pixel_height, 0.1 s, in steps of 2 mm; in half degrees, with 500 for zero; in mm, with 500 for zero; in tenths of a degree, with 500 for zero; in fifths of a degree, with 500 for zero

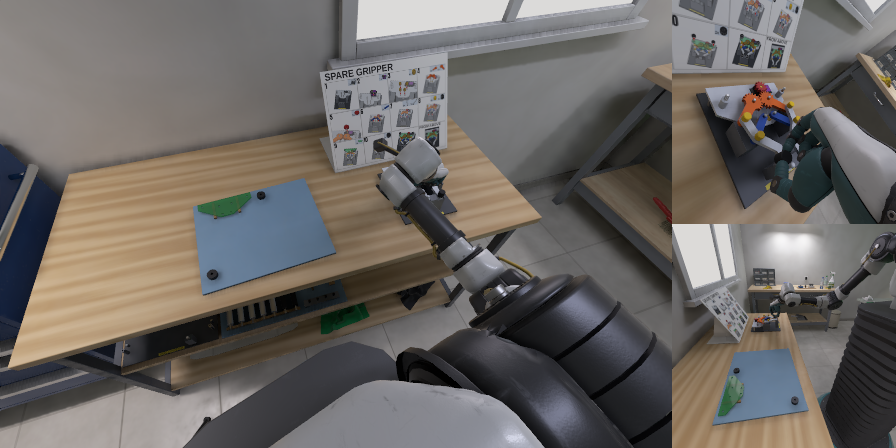R 224 591 557, 3 100 3, 61 -4 79, 5, tips 18 33 106, 18 60 108, 7 45 63, -10 43 56, -22 42 51. Base. Head -31 53. Camera 1494, 0 80 59, 100 0 0

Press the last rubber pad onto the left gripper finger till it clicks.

R428192447500507500495t500503498i501494497m500500500r500500500l501500500 B500500500 E500500
